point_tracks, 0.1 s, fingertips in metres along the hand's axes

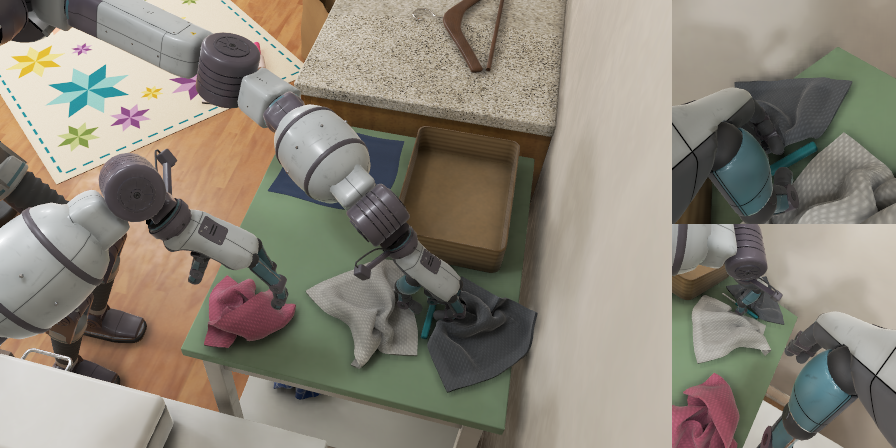R -161 97 1065, 1 65 76, 97 17 -16, 119, tips 21 -14 152, 30 130 154, 6 130 155. L 175 171 1256, 0 65 76, -95 -23 19, 9, tips 24 -37 133, 26 -79 135, 9 -54 92. Camera 1079, -1 -65 -76
0: (225.9, 235.9, 0.974)
1: (195.4, 275.1, 1.076)
2: (276.8, 291.1, 1.054)
3 thumb: (0.021, -0.014, 0.152)
4 index: (0.030, 0.130, 0.154)
5 middle: (0.006, 0.130, 0.155)
10: (433.9, 275.4, 1.165)
11: (419.0, 310.2, 1.259)
12: (434.0, 314.2, 1.254)
13 thumb: (0.024, -0.037, 0.133)
14 index: (0.026, -0.079, 0.135)
15 middle: (0.009, -0.054, 0.092)

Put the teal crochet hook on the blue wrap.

0: (225.9, 236.0, 0.974)
1: (195.5, 275.2, 1.076)
2: (276.9, 291.2, 1.054)
10: (433.3, 277.5, 1.168)
11: (418.5, 312.1, 1.263)
12: (433.5, 316.0, 1.257)
14 index: (0.026, -0.080, 0.135)
